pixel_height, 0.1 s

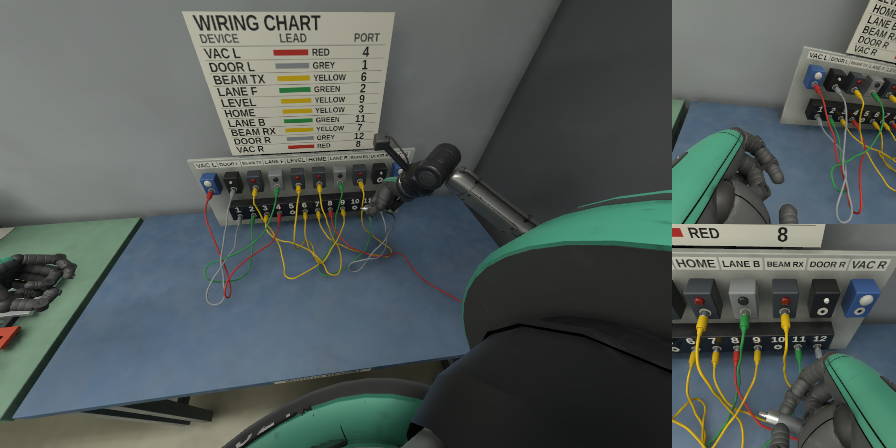R 86 386 419, -52 85 -9, 24 25 94, 2, tips 18 33 107, 19 54 109, 7 45 62, -10 43 56, -22 42 51. L -477 372 202, 75 65 15, 24 -5 -97, 11, tips 18 -28 106, 17 -65 108, 6 -43 74, -10 -40 66, -21 -39 60. Base. Head -28 45. Camera 596, 1 72 70, 100 -1 0

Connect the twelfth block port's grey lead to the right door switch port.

R377201225492525500498t502518488i505479484m500500500r500500500l500500500 L070285224500500500501t500501501i500500500m500500500r500500499l500500500 B500500500 E501500
